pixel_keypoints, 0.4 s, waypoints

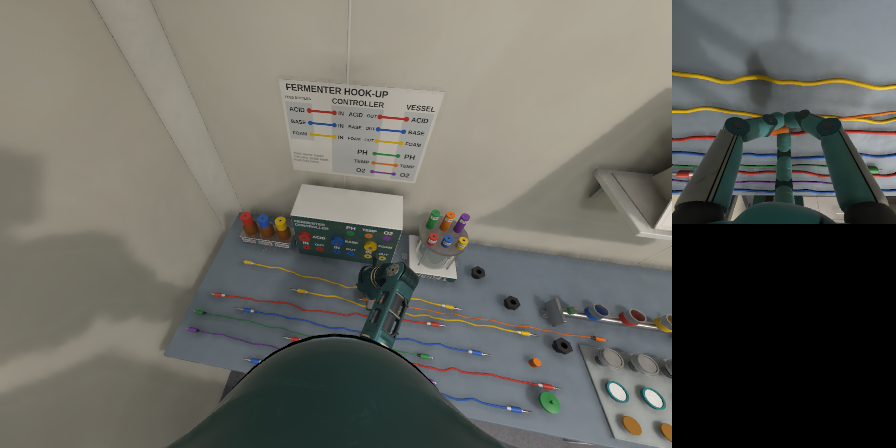R 112 244 855, 0 62 79, 78 50 -39, 8, tips 0 -7 151, 7 4 151, -19 11 151. Base. Camera 870, 0 -61 -79

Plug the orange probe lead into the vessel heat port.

R508576487505599486510603490t500517490i478487483m523487486 B500500500
